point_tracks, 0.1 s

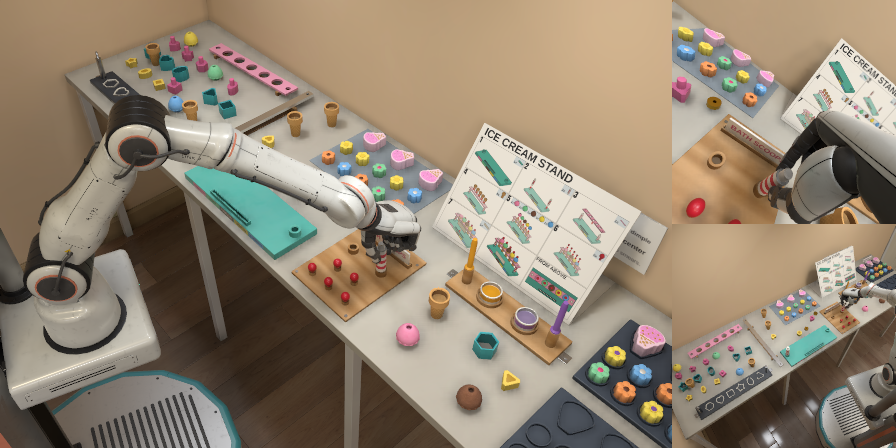R 111 66 1522, 1 71 70, 75 -47 46, 6, tips 21 46 176, 24 83 178, 9 62 102, -14 57 90, -30 56 81. Base. Camera 1204, 0 -71 -70
0: (384.9, 214.3, 1.437)
1: (378.4, 253.8, 1.516)
2: (386.3, 248.5, 1.528)
3: (0.021, 0.046, 0.176)
4: (0.024, 0.083, 0.178)
5: (0.009, 0.062, 0.102)
6: (-0.014, 0.057, 0.090)
7: (-0.030, 0.056, 0.081)
base: (0.000, 0.000, 0.000)

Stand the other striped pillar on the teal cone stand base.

0: (384.9, 213.9, 1.437)
1: (379.3, 252.8, 1.517)
2: (385.4, 248.7, 1.526)
3: (0.025, 0.082, 0.162)
4: (0.029, 0.048, 0.162)
5: (0.009, 0.062, 0.097)
6: (-0.014, 0.057, 0.086)
7: (-0.029, 0.057, 0.078)
